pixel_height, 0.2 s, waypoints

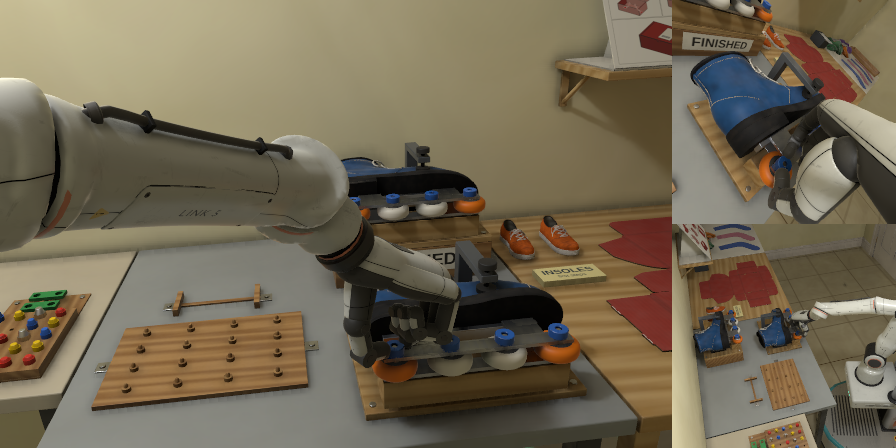R 55 427 594, 0 100 0, 85 0 52, 5, tips 24 48 154, 25 87 155, 9 62 95, -14 57 86, -30 57 78. Base. Camera 516, -2 38 93, 100 5 0

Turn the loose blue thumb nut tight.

R395355089500501500495t502519492i503483491m500500496r500501496l500501498
